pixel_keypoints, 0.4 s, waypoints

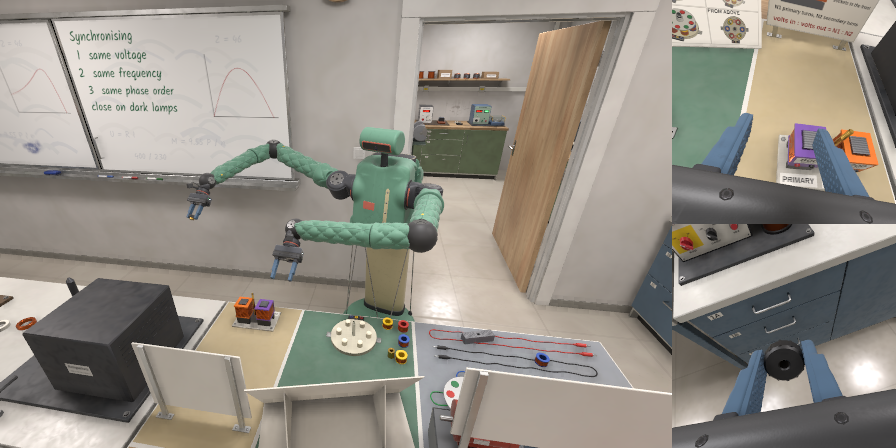R -732 -39 1659, -23 91 -34, -95 -14 28, 35. L -208 201 1242, -21 87 -46, -97 -11 23, 60. Base. Camera 933, -1 -89 -45

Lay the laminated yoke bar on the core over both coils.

R365463479365495482361495471 L494547483474584495492593482 B500500500
